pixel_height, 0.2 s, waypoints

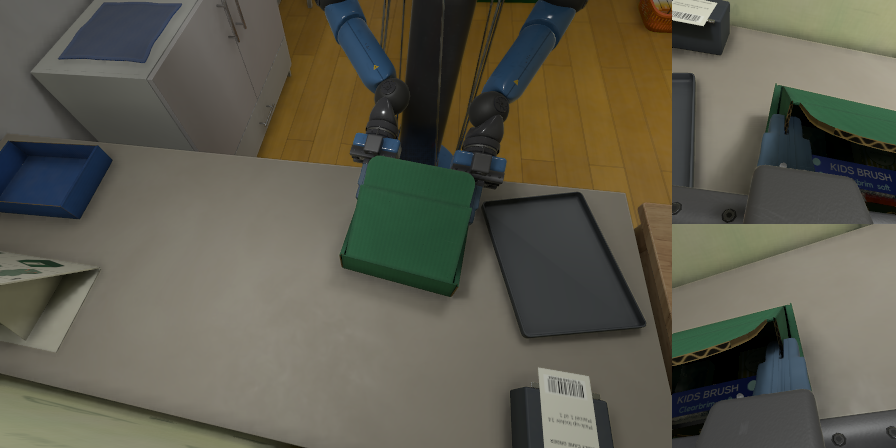R 0 607 404, -32 33 -89, -94 4 35, 2. L 194 604 338, -28 32 -90, -96 -4 28, 2. Base. Camera 719, -8 87 49, 100 9 0

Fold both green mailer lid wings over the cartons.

R362194113500500500502 L466211117501501500518 B500500500
